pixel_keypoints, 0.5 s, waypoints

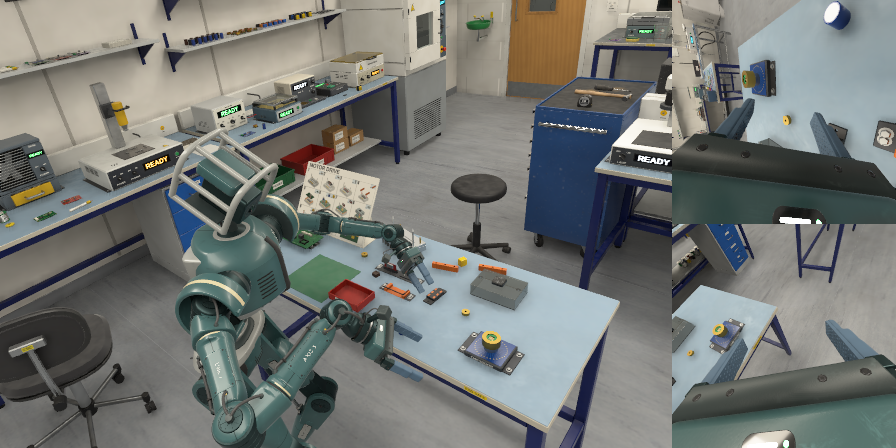R 182 298 1077, 87 47 13, -14 51 -85, 110. L 295 203 1576, 47 82 -32, -17 44 88, 79. Base. Camera 1883, -12 -86 -50

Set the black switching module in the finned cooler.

R533661500578664500579728501 L569545518579599504597577529 B500500500
